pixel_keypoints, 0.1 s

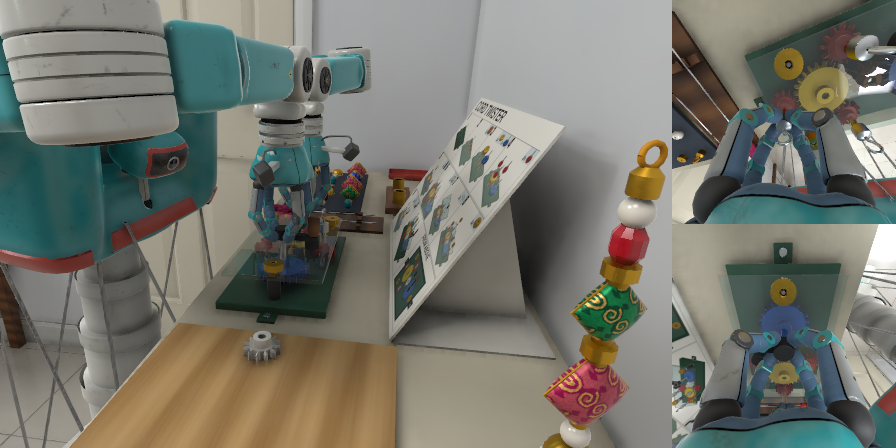R -76 12 623, -3 94 35, -61 -29 74, 16, tips 0 -14 122, 14 0 121, 0 15 122, -16 0 122. L -56 -33 780, -3 94 35, 31 34 -89, 10, tips 0 11 122, 11 0 122, 0 -12 122, -12 0 122. Base. Camera 314, 3 -94 -34

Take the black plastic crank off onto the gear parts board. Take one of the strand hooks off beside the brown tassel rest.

R445365486451497496443490479t500521486i473500481m499471479r532500476 L468356493469461500467456488t500478485i471500478m500531477r530500477 B500500500
